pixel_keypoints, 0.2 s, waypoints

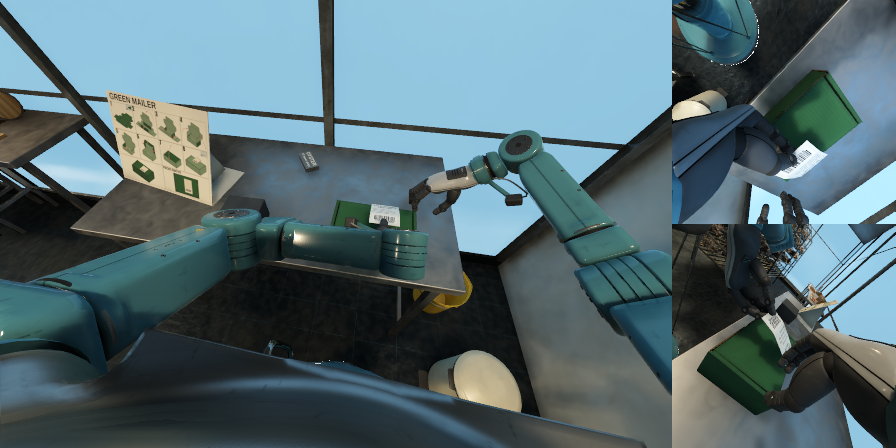R 239 -42 595, -14 58 81, -97 -23 0, 41, tips 15 18 124, 21 75 126, 4 75 125. L 115 5 550, 18 -60 78, 5 -78 -62, 0, tips 15 -39 124, 20 -50 125, 4 -49 125. Base. Head 11 53. Camera 596, 0 -60 -80

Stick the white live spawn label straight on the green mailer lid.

R613424500599479500579472500t500500500i500500500m500500500 L543557515545499513544508513t501487496i500508497m500504498 B500500500
